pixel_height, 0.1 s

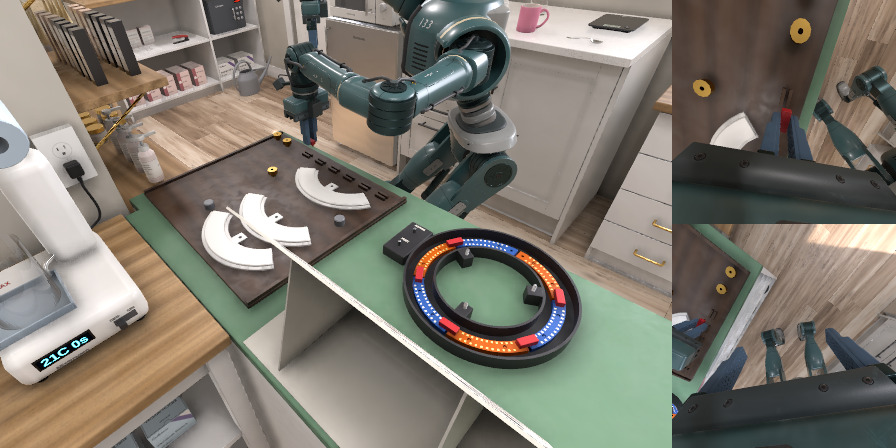R -79 326 1159, 0 100 0, -4 0 100, 110. L -96 490 926, -1 100 1, 74 0 67, 12. Base. Camera 559, -3 65 76, 100 5 0

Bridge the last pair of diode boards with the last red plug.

R313046233 L323139081500499499488 B500500500
